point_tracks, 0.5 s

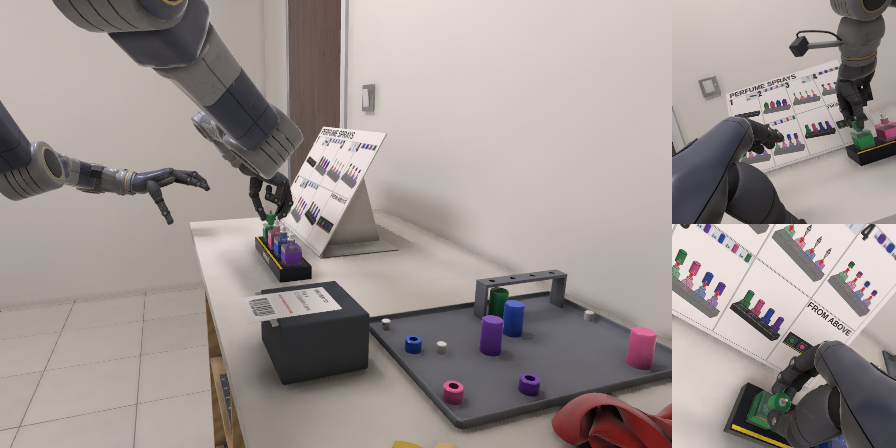R -147 -21 1035, -1 97 26, 97 -5 23, 14, tips 15 32 124, 23 60 125, 6 61 125, -10 43 56, -22 42 51. L -366 -52 1130, 73 69 1, -68 72 -16, 96, tips 15 12 123, 21 -106 124, 4 -106 125, -13 -107 122, -28 -104 102. Base. Camera 1149, 1 -97 -24
0: (268.4, 160.3, 1.004)
1: (262.1, 214.1, 1.031)
2: (277.2, 213.4, 1.039)
3: (0.015, 0.032, 0.124)
4: (0.023, 0.060, 0.125)
5: (0.006, 0.061, 0.125)
6: (-0.010, 0.043, 0.056)
7: (-0.022, 0.042, 0.051)
10: (150.2, 168.0, 1.129)
11: (168.5, 218.6, 1.121)
12: (203.0, 185.0, 1.140)
13: (0.015, 0.012, 0.123)
14: (0.021, -0.106, 0.124)
15: (0.004, -0.106, 0.125)
16: (-0.013, -0.107, 0.122)
17: (-0.028, -0.104, 0.102)
base: (0.000, 0.000, 0.000)

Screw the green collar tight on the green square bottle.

0: (267.4, 160.8, 1.004)
1: (264.6, 214.4, 1.034)
2: (273.5, 214.5, 1.033)
3: (0.016, 0.048, 0.119)
4: (0.022, 0.054, 0.123)
5: (0.006, 0.051, 0.121)
7: (-0.021, 0.041, 0.051)
10: (150.2, 167.9, 1.129)
11: (168.4, 218.6, 1.121)
12: (202.9, 185.0, 1.140)
